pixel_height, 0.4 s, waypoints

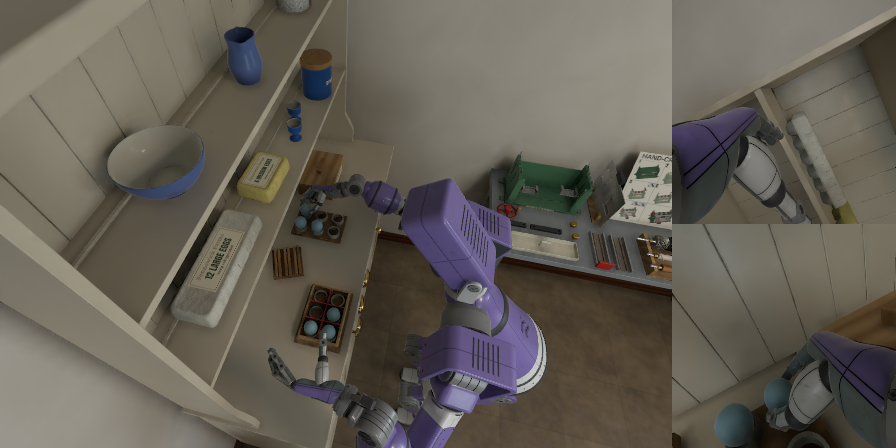R -119 1139 928, -63 59 -51, -63 0 78, 25, tips 15 18 125, 15 73 126, 6 44 74, -10 40 66. L -84 803 267, -32 -11 94, 94 -12 31, 96, tips 15 12 123, 21 -106 124, 4 -106 125, -13 -107 122. Base. Camera 1197, 0 80 60, 100 0 0

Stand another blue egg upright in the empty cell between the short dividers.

R305206062500500500484t500507499i501491498m500500497r500500497 L297344394 B500500500
